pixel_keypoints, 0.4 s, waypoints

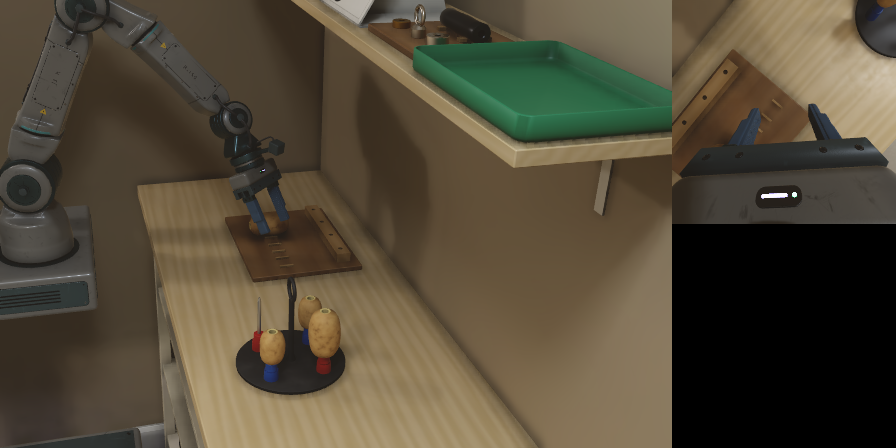R -129 -6 1772, 37 91 19, -46 36 -81, 67. Camera 875, 4 -90 -43

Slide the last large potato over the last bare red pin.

R409396524428461539421485536
